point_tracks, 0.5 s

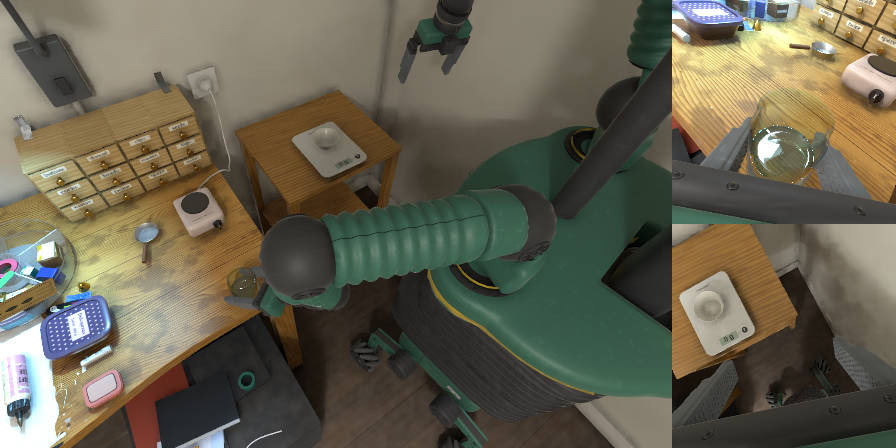R 220 -377 927, -11 34 93, 95 -26 20, 110. L -226 145 867, -83 6 55, 32 -77 55, 64. Base. Camera 1580, 2 -58 -82
0: (441.7, 31.4, 0.815)
1: (399.9, 75.8, 0.914)
2: (446.8, 66.7, 0.940)
10: (276.2, 287.4, 0.800)
11: (245.8, 270.2, 0.890)
12: (229.2, 301.4, 0.843)
base: (0.000, 0.000, 0.000)

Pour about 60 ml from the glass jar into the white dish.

0: (441.8, 31.5, 0.815)
1: (399.9, 75.8, 0.914)
2: (446.9, 66.7, 0.940)
10: (275.7, 270.6, 0.763)
11: (243.9, 255.3, 0.850)
12: (227.7, 282.9, 0.810)
